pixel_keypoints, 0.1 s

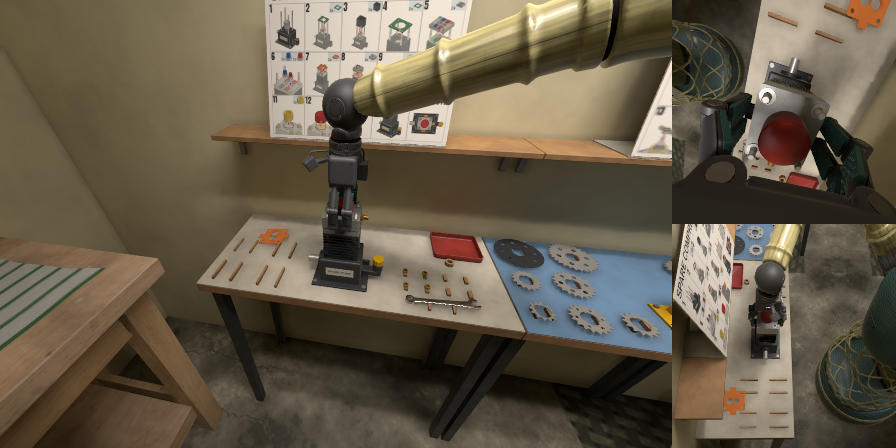R 16 -24 590, -1 82 57, 17 -56 81, 87. Camera 509, 0 -82 -57

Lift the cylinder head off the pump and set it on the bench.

R508410500504495529508472475
